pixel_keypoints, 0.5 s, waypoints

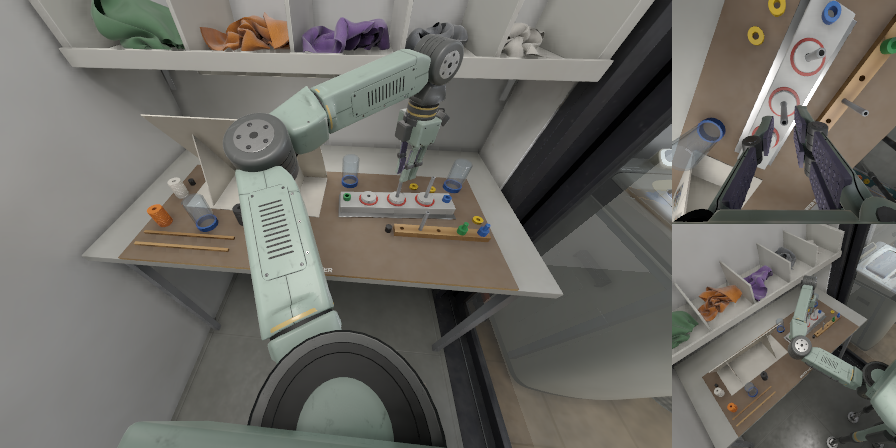R 184 -143 601, -1 65 76, 42 69 -59, 24. Base. Head 5 49. Camera 1304, 0 -66 -75

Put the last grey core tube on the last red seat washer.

R606381394582440413594456409 B500500500
